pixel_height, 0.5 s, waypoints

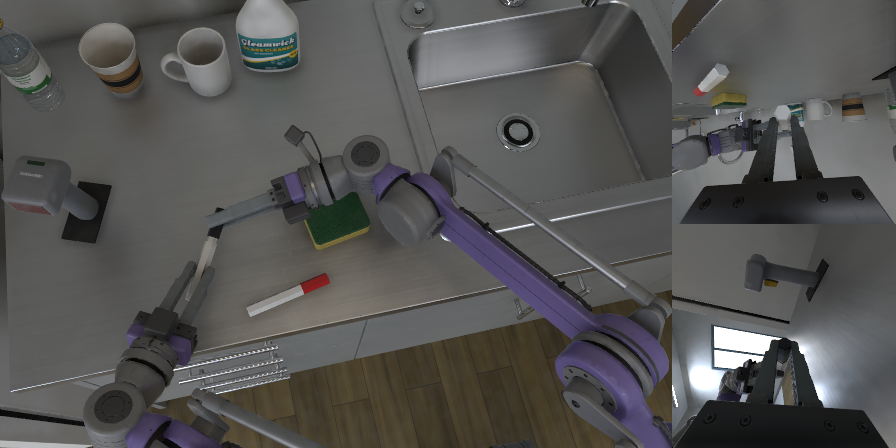R -159 848 326, -93 16 -32, 10 97 20, 16. L -182 858 249, 26 40 88, -96 0 28, 17. Camera 945, 2 93 36, 100 -2 0

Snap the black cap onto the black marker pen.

R211236091500500500484 L198272086500500500483
